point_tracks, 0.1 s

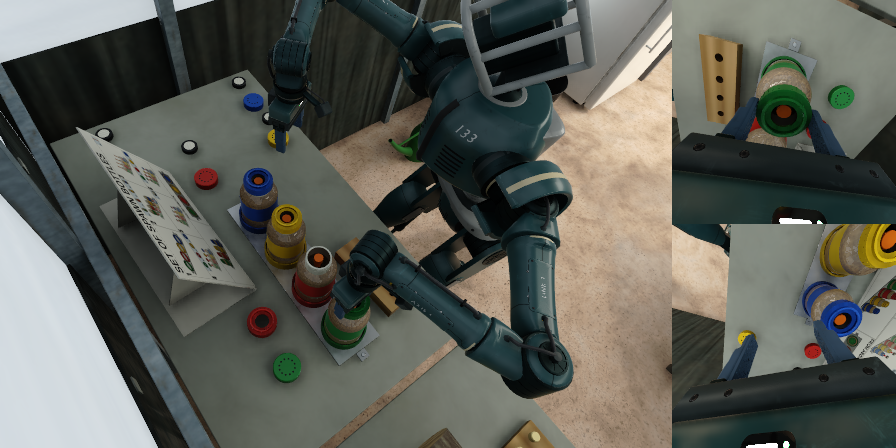R -106 -204 998, -11 51 85, -38 77 -51, 76. L 35 155 881, -12 51 85, -74 53 -42, 66. Base. Camera 996, 12 -52 -85
0: (289.6, 93.0, 0.896)
1: (297.5, 119.5, 1.022)
2: (278.9, 147.7, 0.974)
10: (363.1, 275.6, 0.779)
11: (336.8, 313.4, 0.863)
12: (367.7, 287.6, 0.899)
base: (0.000, 0.000, 0.000)

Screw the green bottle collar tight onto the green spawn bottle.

0: (289.3, 93.1, 0.895)
1: (297.3, 119.5, 1.022)
2: (278.6, 147.9, 0.973)
10: (362.7, 276.7, 0.783)
11: (335.6, 304.2, 0.877)
12: (368.8, 297.9, 0.893)
